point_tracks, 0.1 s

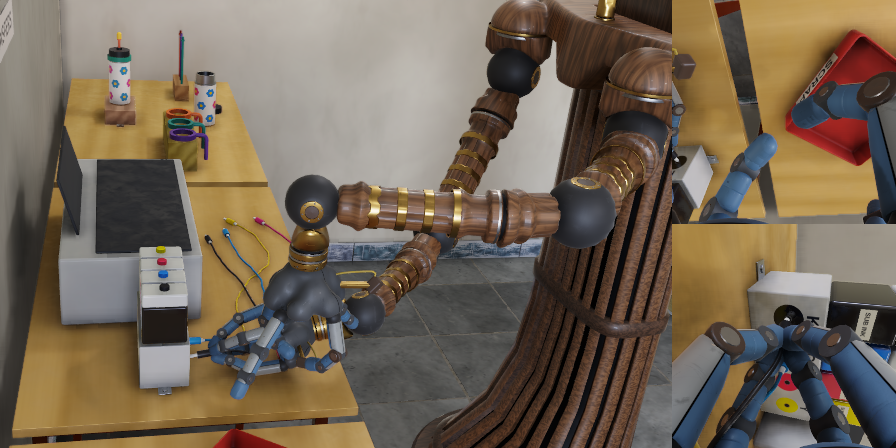R -218 235 1636, -96 23 -13, -26 -92 30, 1, tips 0 -11 179, 8 -1 178, 0 9 180, -12 1 179. L -59 224 1419, -9 91 41, 79 31 -52, 25, tips 0 23 163, 143 0 160, 0 -23 163, -146 0 158. Base. Camera 959, 9 -91 -41
0: (280.6, 333.2, 1.652)
1: (219.3, 354.4, 1.632)
2: (216.8, 343.7, 1.639)
3: (0.000, -0.011, 0.179)
4: (0.008, -0.001, 0.178)
5: (0.000, 0.009, 0.180)
6: (-0.012, 0.001, 0.179)
10: (303.8, 296.3, 1.370)
11: (309.4, 366.7, 1.407)
12: (287.7, 355.7, 1.431)
13: (0.000, 0.023, 0.163)
14: (0.143, 0.000, 0.160)
15: (0.000, -0.023, 0.163)
16: (-0.146, 0.000, 0.158)
base: (0.000, 0.000, 0.000)

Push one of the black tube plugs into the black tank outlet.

0: (277.5, 333.4, 1.651)
1: (216.1, 354.4, 1.632)
2: (213.7, 344.1, 1.638)
3: (0.000, 0.001, 0.172)
4: (-0.008, 0.000, 0.168)
5: (0.000, -0.009, 0.168)
6: (0.006, 0.000, 0.168)
10: (303.7, 296.4, 1.370)
11: (309.4, 366.8, 1.407)
12: (287.6, 355.7, 1.431)
13: (0.000, 0.022, 0.163)
14: (0.147, 0.000, 0.156)
